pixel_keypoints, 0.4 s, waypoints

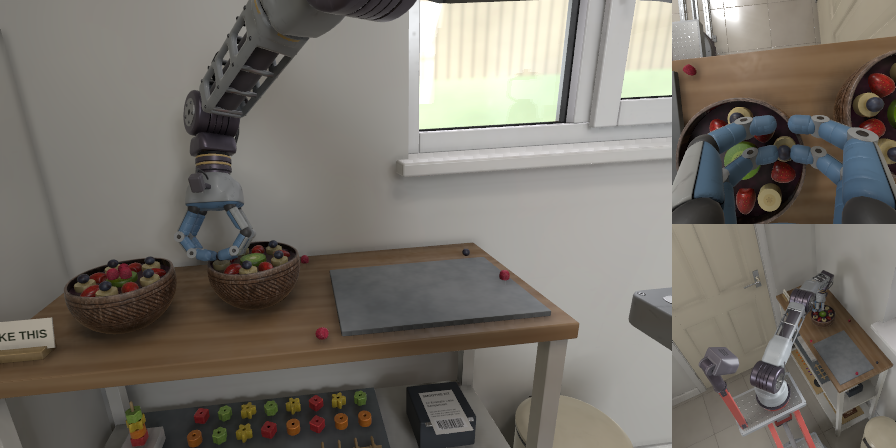R -201 64 649, 6 100 -5, -100 6 0, 11, tips 18 -14 130, 18 12 129, -18 14 130, -18 -14 131. Camera 329, -5 -96 -29

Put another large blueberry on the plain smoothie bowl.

R379450500393553500370555500t500495501i500507501m500505500r500495500
